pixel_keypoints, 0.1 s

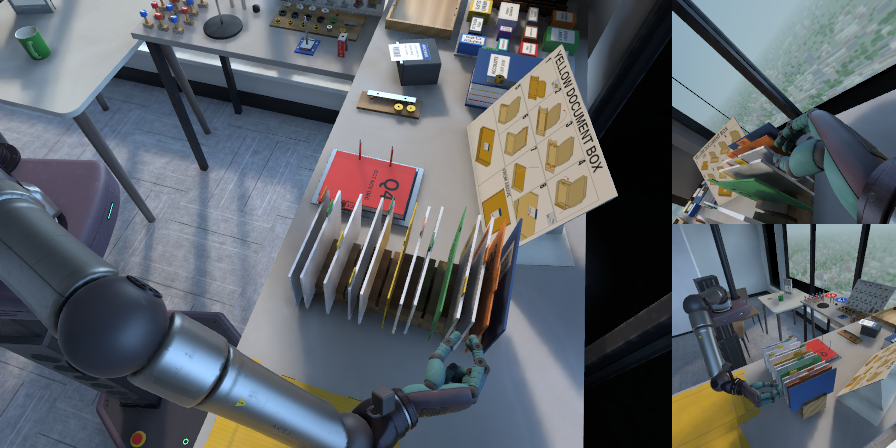R 201 187 694, 40 -69 60, 92 33 -23, 9, tips 15 35 125, 24 59 125, 6 59 125, -10 40 66, -21 39 59. Base. Camera 882, -2 -54 -84

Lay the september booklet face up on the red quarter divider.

R607777504616664504637676503t500500500i499501500m500500500r500500499l500500500 B500500500
